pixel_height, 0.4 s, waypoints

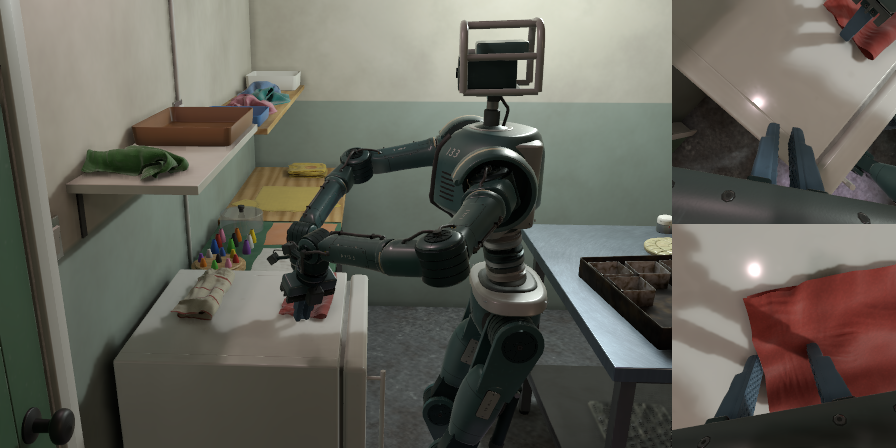R -84 759 1562, 0 100 0, 10 0 100, 47. L -77 660 1333, -18 91 36, 90 0 44, 11. Base. Camera 773, 0 32 95, 100 0 0

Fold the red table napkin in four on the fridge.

R304309009499500499494 L301313112 B500500500
